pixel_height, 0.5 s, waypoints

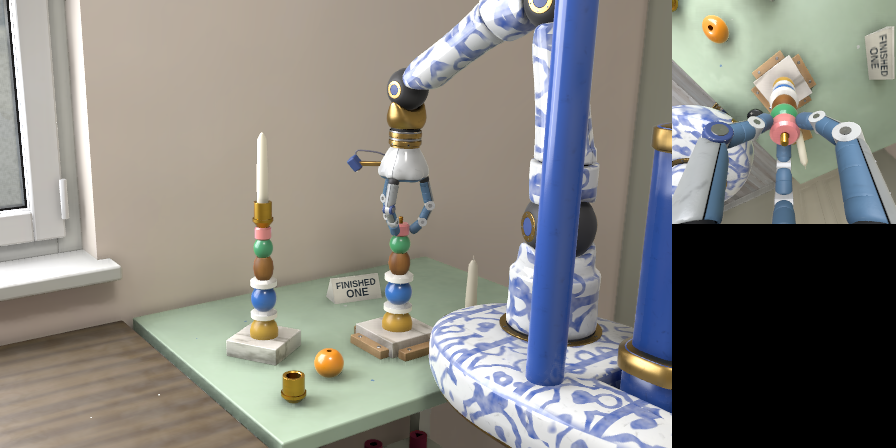R 125 379 1427, -2 100 1, 50 0 86, 30, tips 0 -22 147, 20 12 147, -20 12 147. Base. Camera 613, 0 26 97, 100 -1 0

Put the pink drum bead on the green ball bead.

R400224234500500500518t500491500i508505499m493504499 B500500500
